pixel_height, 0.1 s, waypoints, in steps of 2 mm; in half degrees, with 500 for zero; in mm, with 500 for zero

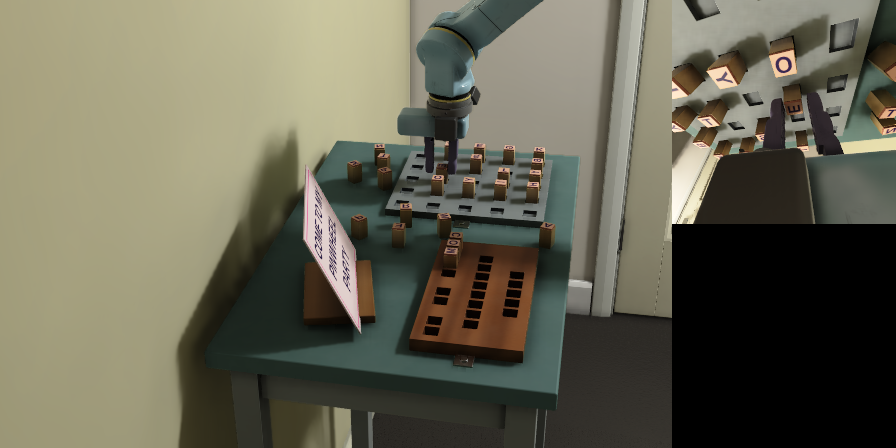R 153 657 1435, 0 100 0, -97 0 25, 24. Camera 1516, -2 47 89, 100 4 0

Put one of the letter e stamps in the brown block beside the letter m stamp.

R448165429500501499488
